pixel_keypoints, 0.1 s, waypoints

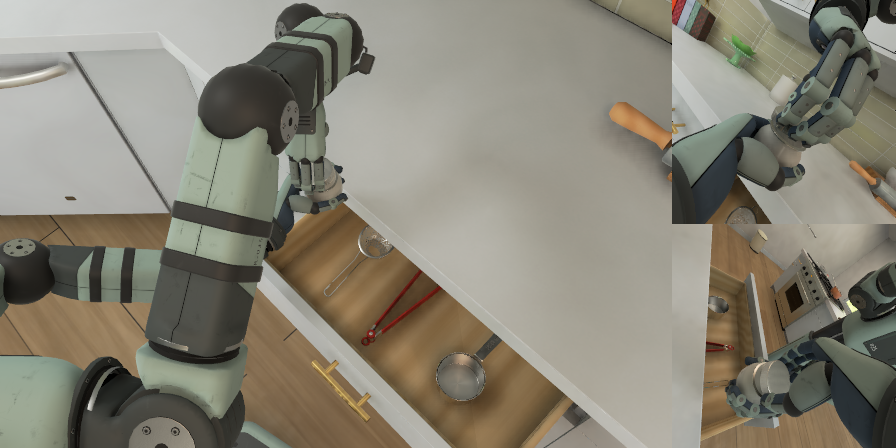R -26 -78 871, 8 50 86, -8 87 -49, 41, tips 11 12 104, 18 66 105, 3 66 105, -11 58 102. L 4 -59 911, 99 -15 4, 15 85 -50, 29, tips 12 -18 103, 18 -65 104, 3 -54 105, -10 -58 102. Camera 1758, -8 -49 -87

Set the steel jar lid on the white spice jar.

R472342501486402496477440505t504531491i499479495m501489497r501497499 L425459500503454503499427494t503485497i499509499m501505499r500500500
